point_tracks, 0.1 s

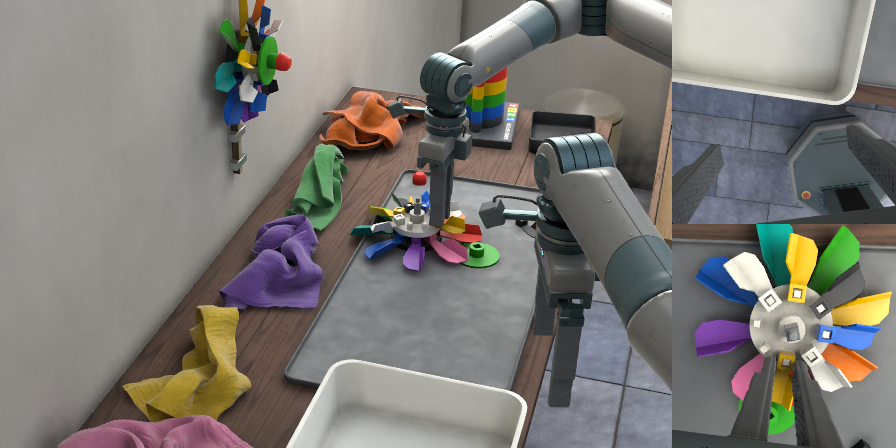R 182 -16 1965, 0 86 51, 42 -46 78, 18. L 258 162 1342, 0 86 51, 3 -51 86, 128. Camera 1048, 0 -86 -51
0: (442.2, 152.6, 1.904)
1: (435.2, 218.8, 1.950)
2: (442.7, 208.9, 1.980)
10: (560.3, 274.4, 1.281)
11: (542.0, 322.6, 1.406)
12: (559.0, 398.1, 1.278)

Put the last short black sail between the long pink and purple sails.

0: (442.5, 147.7, 1.899)
1: (434.3, 215.6, 1.940)
2: (444.2, 202.7, 1.979)
10: (560.5, 274.3, 1.281)
11: (542.1, 322.4, 1.406)
12: (559.2, 397.9, 1.278)
